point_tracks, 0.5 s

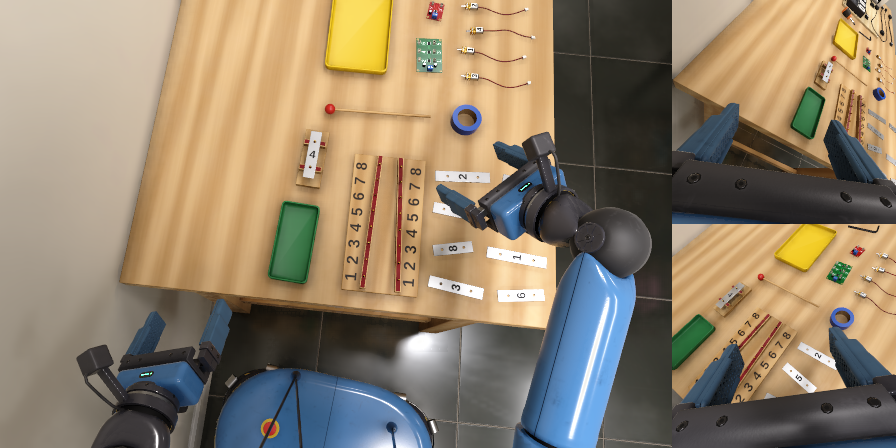R 196 -71 709, -41 -41 82, 80 -59 10, 94. L -198 127 673, 10 -60 79, 94 -21 -27, 94. Camera 1660, 1 -26 -96
0: (536.1, 205.0, 0.611)
1: (442.5, 196.5, 0.703)
2: (504.7, 149.5, 0.715)
10: (152.8, 396.0, 0.578)
11: (224.6, 311.0, 0.658)
12: (151.4, 324.1, 0.688)

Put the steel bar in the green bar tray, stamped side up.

0: (535.6, 204.5, 0.611)
1: (442.0, 196.1, 0.703)
2: (504.3, 149.0, 0.714)
10: (207.5, 312.6, 0.613)
11: (258.2, 253.9, 0.709)
12: (209.2, 258.9, 0.722)
